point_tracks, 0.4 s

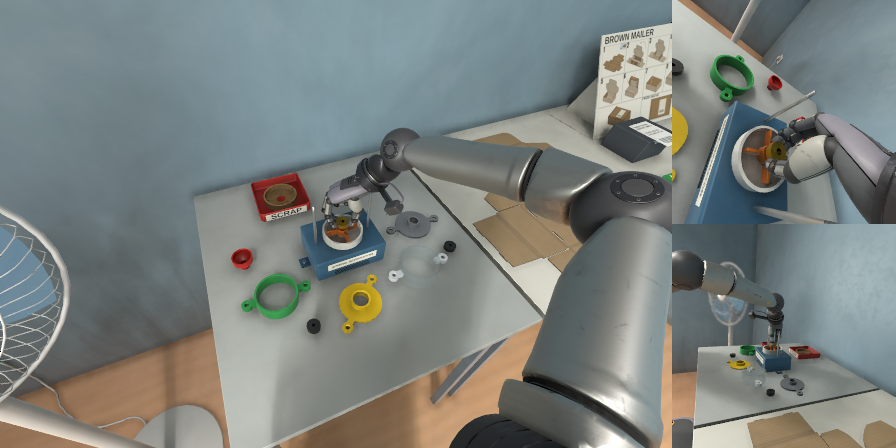R 14 -5 654, 2 67 74, -99 -11 13, 19, tips 12 23 104, 21 55 106, 4 55 105, -8 34 49. Base. Head -22 48. Camera 580, 0 -67 -74
0: (341.3, 175.2, 0.565)
1: (351.2, 221.5, 0.652)
2: (332.6, 219.5, 0.657)
3: (0.012, 0.023, 0.104)
4: (0.021, 0.055, 0.106)
5: (0.004, 0.055, 0.105)
6: (-0.008, 0.034, 0.049)
base: (0.000, 0.000, 0.000)
head: (-0.390, 0.832)

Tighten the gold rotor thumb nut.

0: (342.0, 175.1, 0.564)
1: (345.4, 223.8, 0.647)
2: (337.6, 217.2, 0.659)
3: (0.015, 0.041, 0.099)
4: (0.018, 0.044, 0.102)
5: (0.004, 0.045, 0.101)
6: (-0.008, 0.035, 0.048)
head: (-0.388, 0.832)
